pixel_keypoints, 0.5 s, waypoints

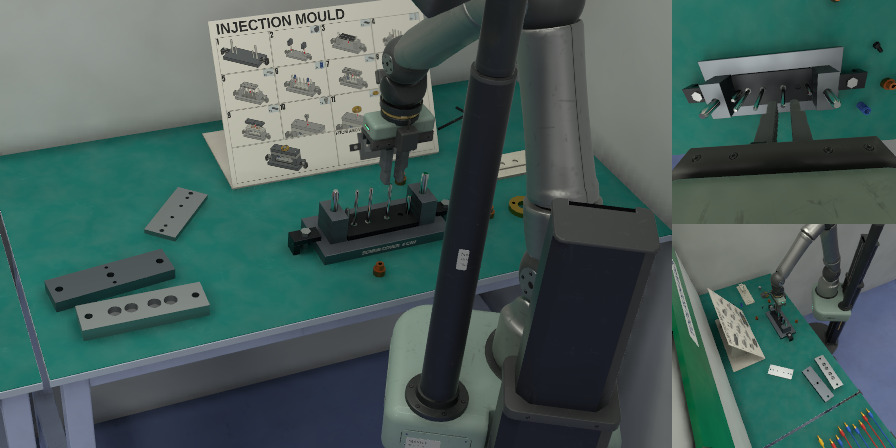R 95 -83 1852, -7 79 62, 92 -18 34, 14. Base. Camera 1173, 7 -79 -61

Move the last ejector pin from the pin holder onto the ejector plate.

R619288532600379530620374531
